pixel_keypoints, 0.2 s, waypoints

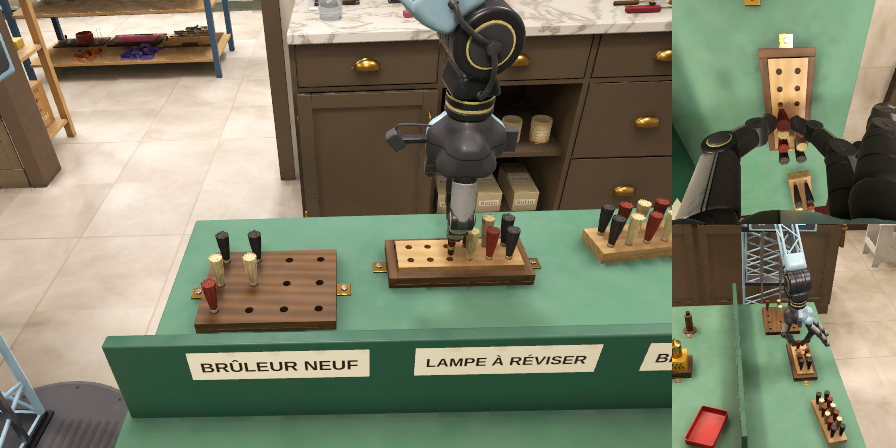R 174 -8 797, 4 76 65, 8 -65 75, 15, tips 0 -21 176, 30 116 164, 0 17 178, -30 112 167. Base. Camera 574, -4 -81 -59

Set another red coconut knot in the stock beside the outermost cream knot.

R625400510617508516616494503t500502499i500501498m500496499r500500500 B500500500
